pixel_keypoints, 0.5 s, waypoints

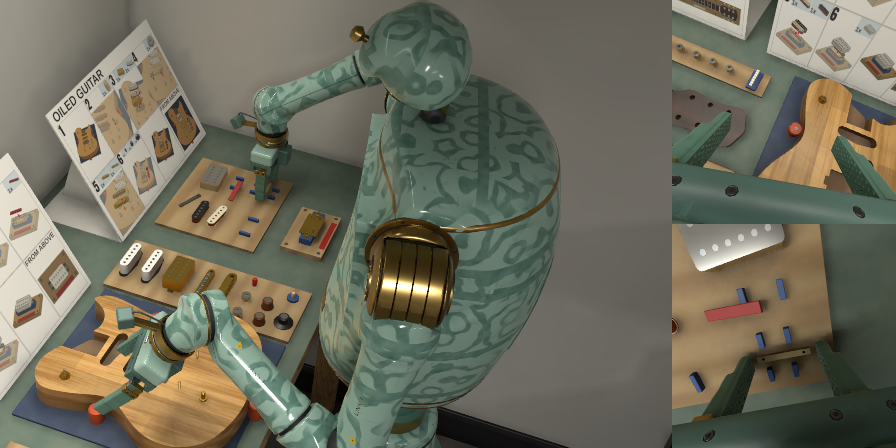R -152 -85 2142, -11 76 64, 30 -59 75, 68. L -340 235 1514, -73 48 49, 11 -62 77, 110. Base. Camera 1341, 11 -76 -64

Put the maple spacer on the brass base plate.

R434377501422460501437427501 L330677500 B500500500
